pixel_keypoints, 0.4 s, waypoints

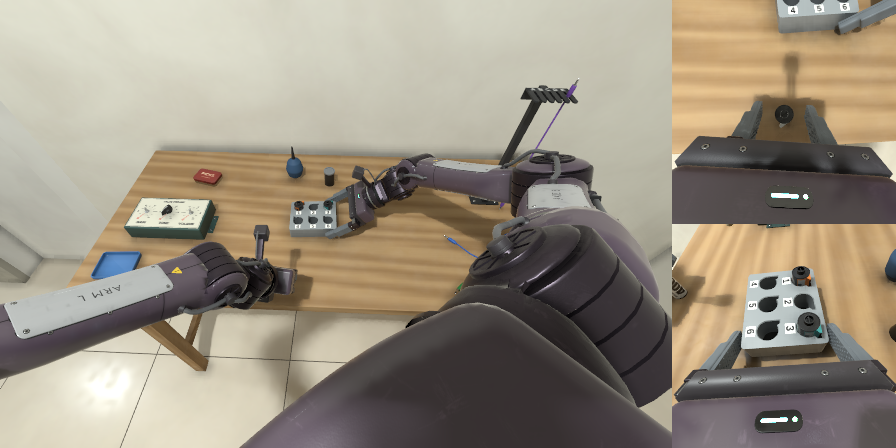R -15 -18 854, -82 38 43, -3 -77 64, 110. L -129 116 709, 9 10 99, 99 13 -10, 56. Camera 1452, 0 -63 -77

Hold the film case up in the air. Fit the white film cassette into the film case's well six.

R531462500494509516493471486 L426580500451576503436573497
